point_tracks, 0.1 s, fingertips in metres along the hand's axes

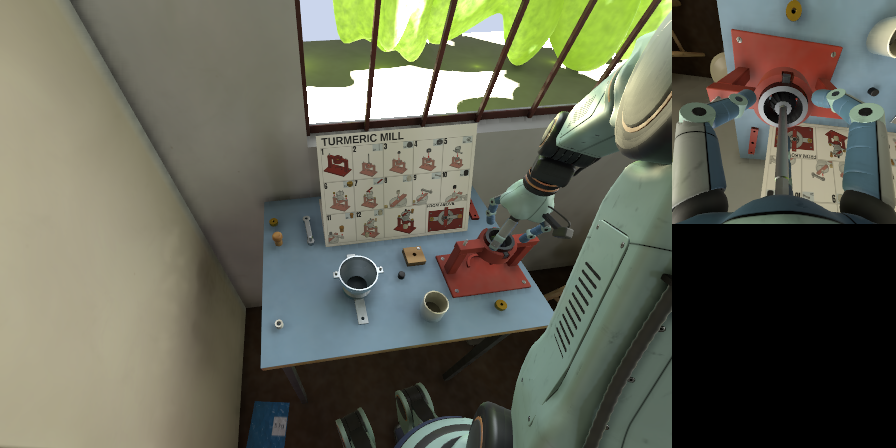R 383 23 664, 0 63 77, -97 -19 16, 71, tips 0 -43 146, 38 22 146, -38 22 147. Base. Camera 676, 0 -64 -77
0: (529.9, 195.9, 0.571)
1: (524.1, 236.9, 0.657)
2: (481.8, 229.1, 0.671)
3 thumb: (0.000, -0.043, 0.146)
4 index: (0.038, 0.022, 0.146)
5 middle: (-0.038, 0.022, 0.147)
base: (0.000, 0.000, 0.000)

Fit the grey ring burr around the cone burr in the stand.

0: (535.8, 187.7, 0.554)
1: (535.0, 232.0, 0.638)
2: (479.9, 222.0, 0.656)
3 thumb: (0.000, -0.058, 0.146)
4 index: (0.050, 0.029, 0.146)
5 middle: (-0.050, 0.029, 0.147)
